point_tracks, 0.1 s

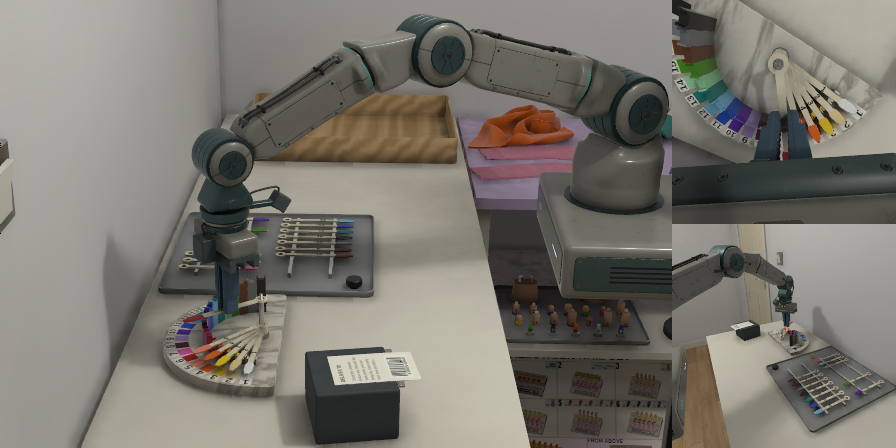R -157 115 1631, 0 92 38, 55 32 -77, 7. Base. Camera 806, 0 -93 -37
0: (224.1, 225.6, 1.585)
1: (222.5, 298.2, 1.642)
2: (231.4, 305.2, 1.621)
base: (0.000, 0.000, 0.000)

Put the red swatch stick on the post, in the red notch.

0: (224.4, 236.2, 1.591)
1: (223.9, 309.1, 1.645)
2: (230.5, 314.3, 1.629)
